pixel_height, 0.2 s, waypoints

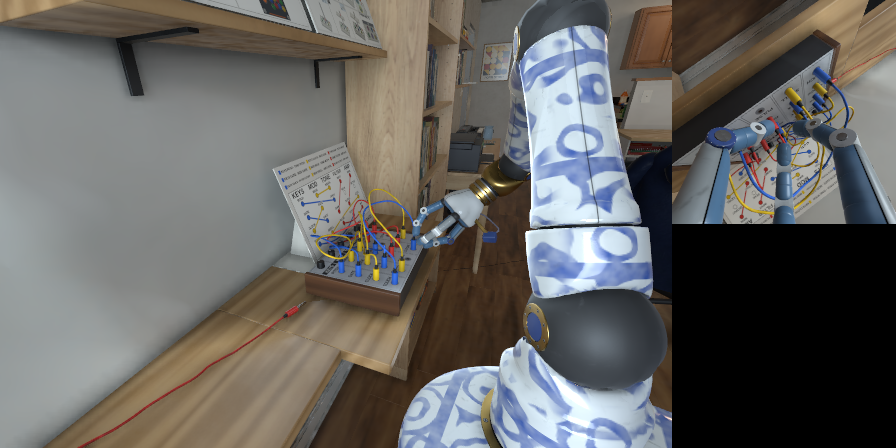R 191 334 687, -74 67 6, -67 -72 -16, 24, tips 0 -21 147, 17 10 146, -17 10 146. Base. Camera 459, -2 39 92, 100 4 0

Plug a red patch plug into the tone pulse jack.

R430243131485494497502t500500500i501501500m499500500 B500500500
